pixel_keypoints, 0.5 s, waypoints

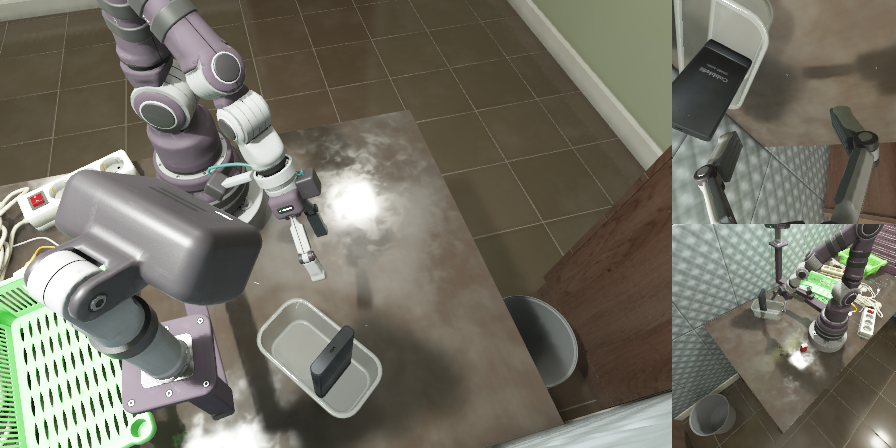R -21 32 532, 37 73 58, 1 -62 78, 70. Camera 1363, 0 -53 -85

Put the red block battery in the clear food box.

R461331676490466679446442619
